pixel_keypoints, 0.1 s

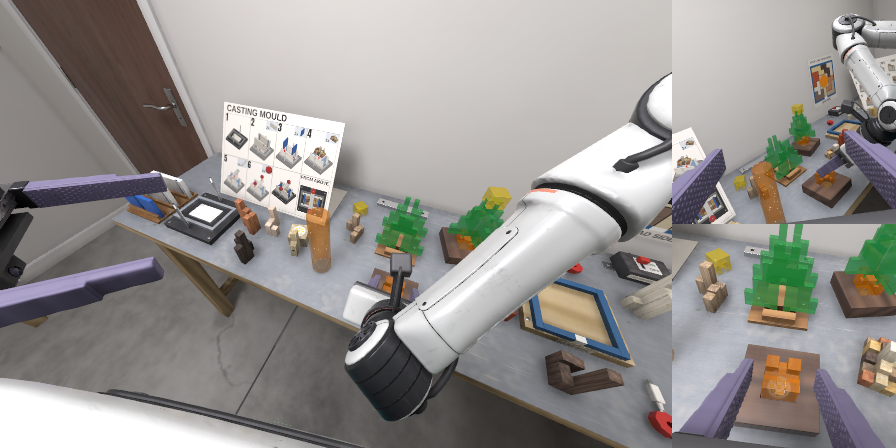R 119 131 454, 28 0 96, 92 29 -27, 66. L -205 -4 245, 90 -21 39, 42 69 -59, 128. Base. Camera 515, 0 -69 -72

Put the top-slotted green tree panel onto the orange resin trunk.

R558603484535563494587590481 L151534501 B500500500
